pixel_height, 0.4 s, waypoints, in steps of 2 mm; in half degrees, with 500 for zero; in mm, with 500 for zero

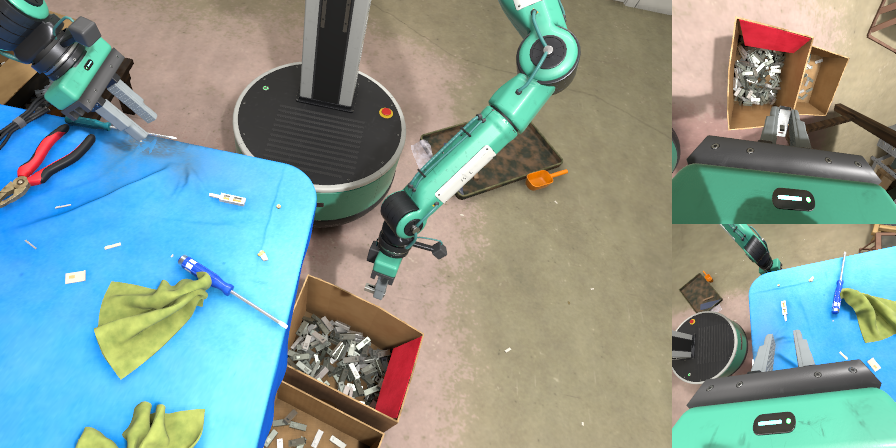R -230 583 533, 65 75 -12, -17 0 -98, 28. L 202 989 471, -6 94 -33, -37 -32 -87, 16. Camera 1489, 9 84 54, 99 -11 0

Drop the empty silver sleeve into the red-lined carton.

R141122453 L367316174491504501484
